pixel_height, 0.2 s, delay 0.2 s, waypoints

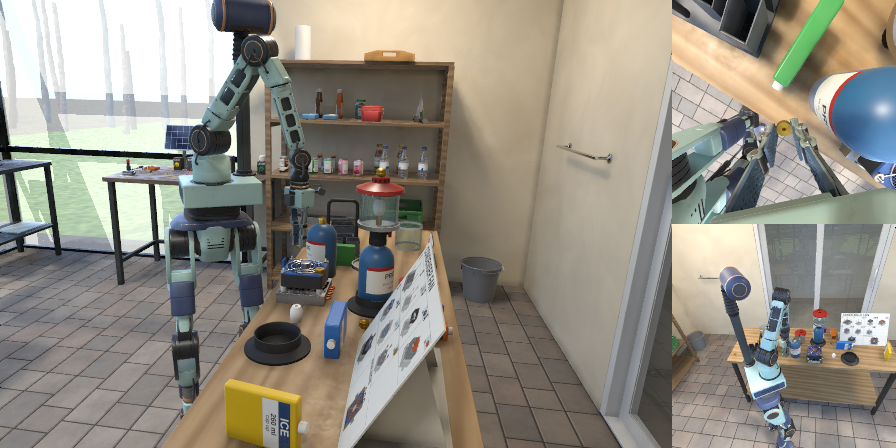R -115 478 1538, 0 100 -1, 65 -1 -76, 24. Base. Camera 573, 1 26 97, 100 -3 0

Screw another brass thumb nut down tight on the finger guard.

R297215189501473501494 B500500500
